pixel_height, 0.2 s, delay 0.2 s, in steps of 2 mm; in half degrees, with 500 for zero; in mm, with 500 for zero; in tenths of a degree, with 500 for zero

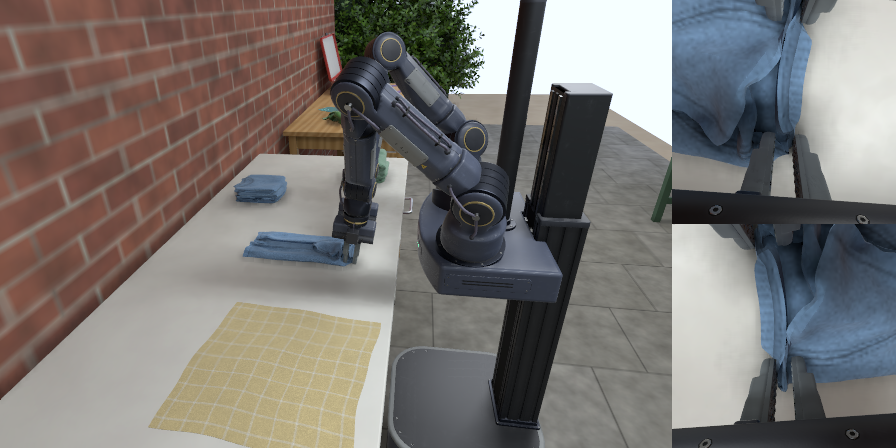R 37 641 1143, -13 99 -5, -98 -12 18, 12. L 22 641 1037, -12 99 8, 98 13 -17, 15. Base. Camera 1457, -1 46 89, 100 3 0

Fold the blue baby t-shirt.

R353239407500500500492 L349258407500500500491
